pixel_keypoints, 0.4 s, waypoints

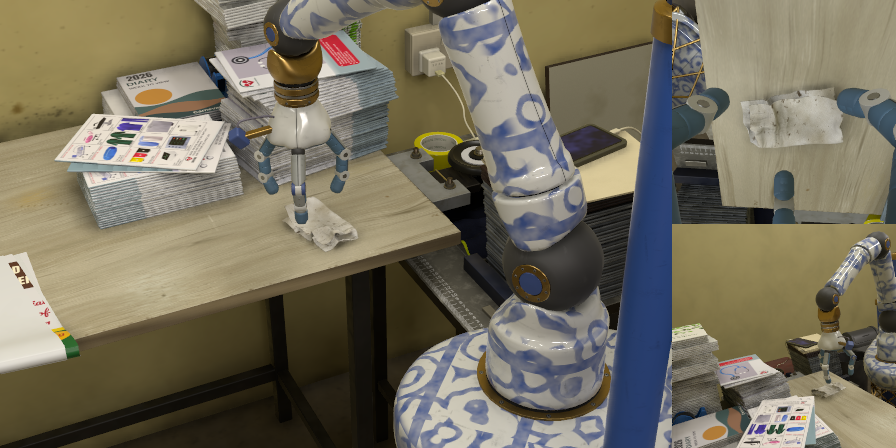R -46 -42 1575, 4 84 54, 3 -54 84, 88, tips 0 -53 147, 45 26 147, -45 26 147. Camera 1648, -4 -84 -54

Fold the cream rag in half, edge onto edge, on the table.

R446327496456475492446410500t500492500i507504500m493503500
